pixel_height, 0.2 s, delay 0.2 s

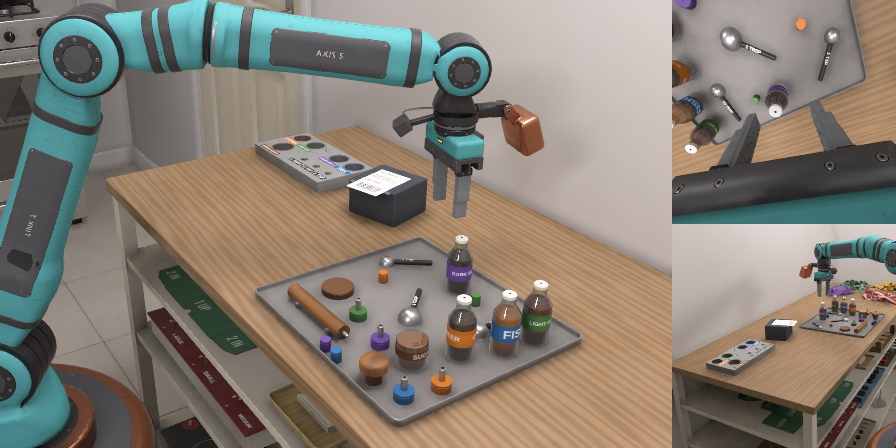R 185 515 1138, 0 100 0, -34 0 94, 60. Base. Camera 680, 0 44 90, 100 0 0

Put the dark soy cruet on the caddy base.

R466222132500500499500 B500500500
